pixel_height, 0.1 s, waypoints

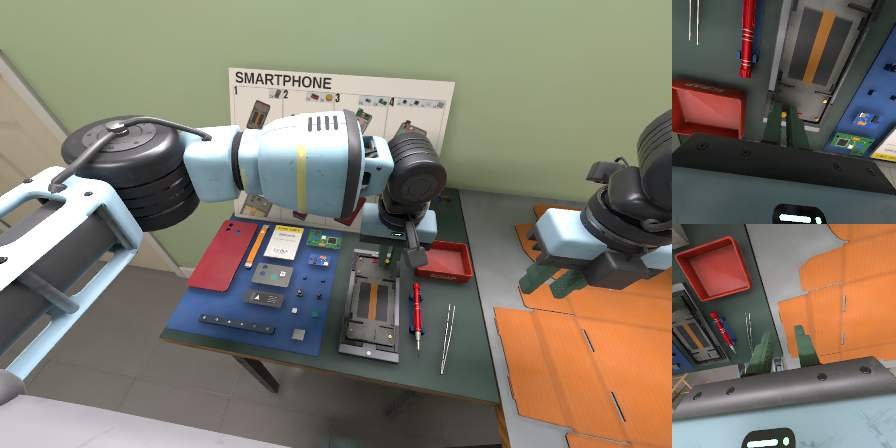R 284 324 173, 0 100 0, 99 0 -17, 30. L 96 413 272, 0 100 0, -99 0 17, 8. Base. Head 9 49. Camera 442, 0 75 66, 100 0 0

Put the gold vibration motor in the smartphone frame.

R542284118 L387260029500500500505 B500500500 E504497
